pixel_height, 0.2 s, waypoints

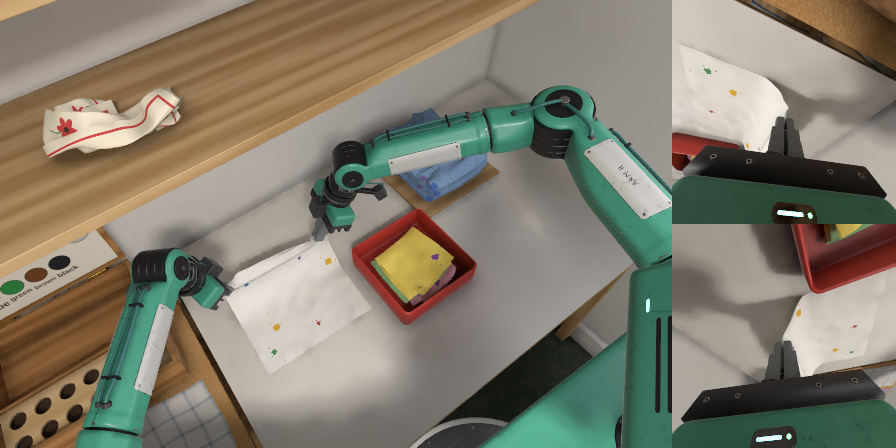R -93 843 574, -38 92 -12, 38 4 -92, 2. L -285 845 447, 23 92 30, -73 -4 68, 2. Base. Camera 938, -5 81 58, 100 7 0

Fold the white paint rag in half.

R322236104501486504498 L226292101506515499498 B500500500
